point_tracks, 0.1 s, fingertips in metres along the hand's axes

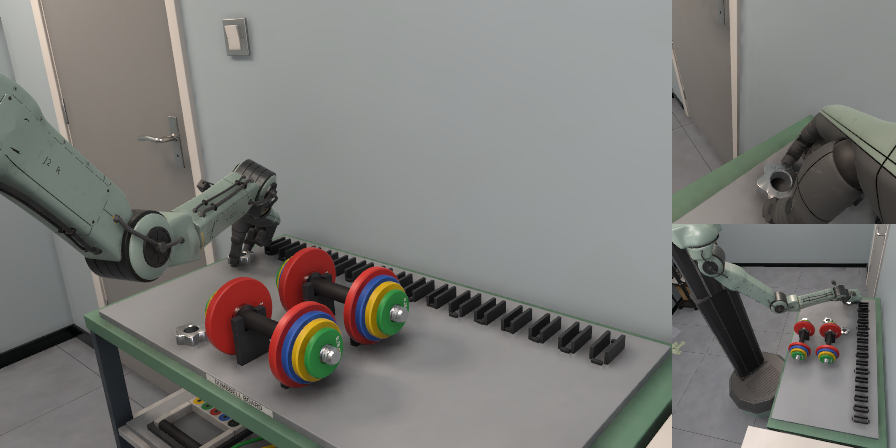R -206 64 1437, -31 84 44, 29 -36 89, 26, tips 19 25 148, 19 88 150, 8 53 80, -13 49 71. Base. Camera 554, -8 -94 -33
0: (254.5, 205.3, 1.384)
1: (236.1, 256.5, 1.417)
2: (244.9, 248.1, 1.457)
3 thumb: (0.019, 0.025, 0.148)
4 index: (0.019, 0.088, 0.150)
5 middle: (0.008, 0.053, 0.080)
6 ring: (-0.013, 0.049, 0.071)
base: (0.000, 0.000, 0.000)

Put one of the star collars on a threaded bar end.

0: (254.2, 202.7, 1.382)
1: (237.2, 252.6, 1.421)
2: (243.2, 246.9, 1.449)
3 thumb: (0.026, 0.066, 0.134)
4 index: (0.026, 0.048, 0.135)
5 middle: (0.008, 0.053, 0.077)
6 ring: (-0.013, 0.050, 0.068)
